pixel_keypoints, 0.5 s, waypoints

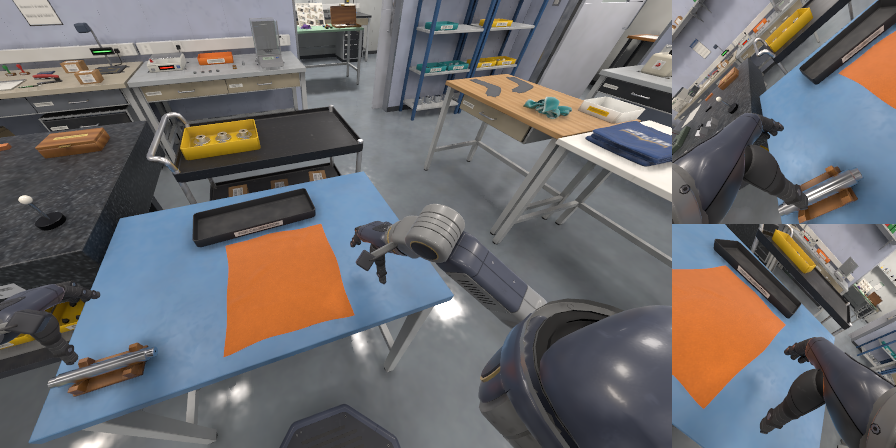R 76 85 578, -2 68 74, -48 -65 59, 96, tips 15 -12 123, 21 106 124, 4 106 125, -13 107 122, -28 104 102. L -468 183 444, -1 65 76, 33 72 -61, 96, tips 15 12 123, 21 -106 124, 4 -106 125, -13 -107 122, -28 -104 102. Base. Camera 1379, 0 -70 -72

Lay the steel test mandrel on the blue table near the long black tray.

R537501500545580500518526500t500500500 L162662424221747446246640449 B500500500
